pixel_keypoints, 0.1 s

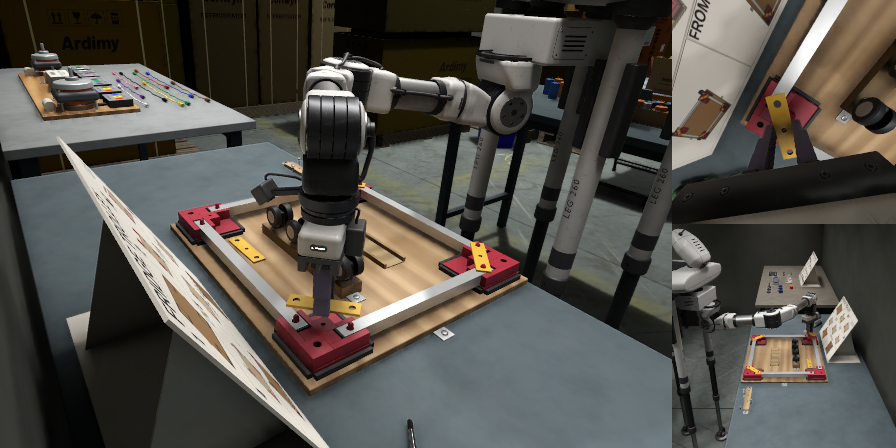R -15 96 585, -5 89 45, 16 -44 88, 24. Base. Camera 420, 5 -89 -45

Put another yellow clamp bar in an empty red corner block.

R491496508485626525488611490
